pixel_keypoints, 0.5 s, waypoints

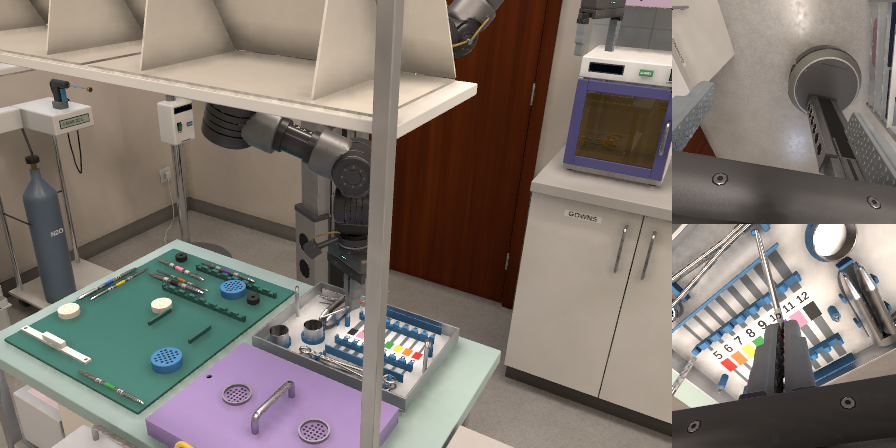R 32 151 1193, -1 90 44, -57 -37 73, 4. L 628 -426 1482, -1 90 43, -83 23 -51, 110. Base. Camera 760, 1 -90 -43

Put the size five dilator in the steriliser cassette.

R579563477580647481571643474 L766159501739241501772234501 B500500500
